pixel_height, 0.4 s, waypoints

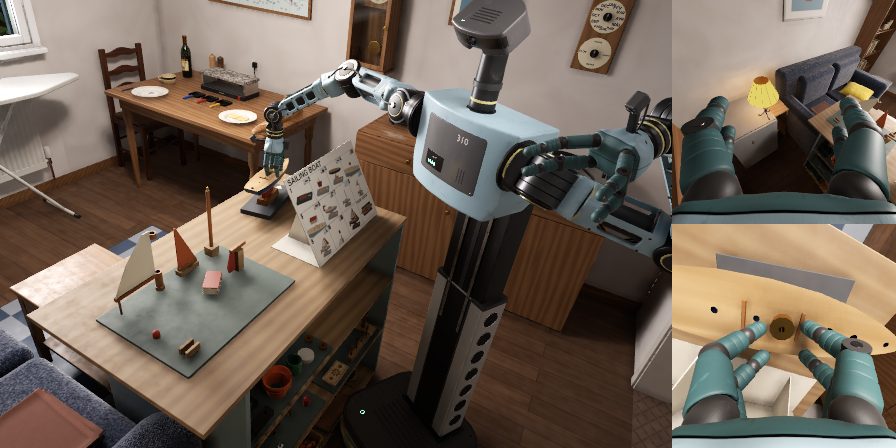R -164 784 1570, 0 100 0, 14 0 99, 35, tips 18 -26 131, 19 25 131, -19 25 131, -19 -25 131. L 349 278 592, -87 33 -38, -41 -2 91, 112, tips 19 66 131, 19 -66 131, -19 -66 131, -19 66 131. Base. Camera 924, 5 54 84, 100 -8 0

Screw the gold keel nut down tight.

R273169140500500500488t500507498i500490497m500491498r500509497 L564180646
